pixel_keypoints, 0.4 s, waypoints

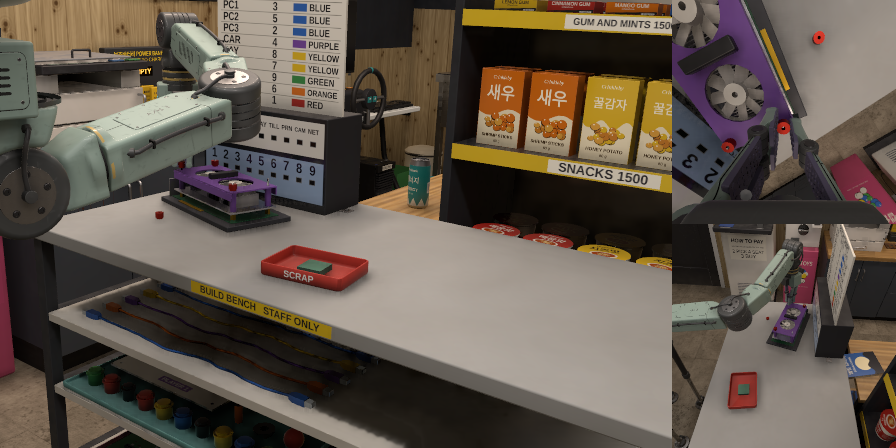R -309 -133 1476, -4 96 28, -97 4 -26, 13. Base. Camera 400, 4 -96 -29

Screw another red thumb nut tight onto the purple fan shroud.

R344313501353402499339402502
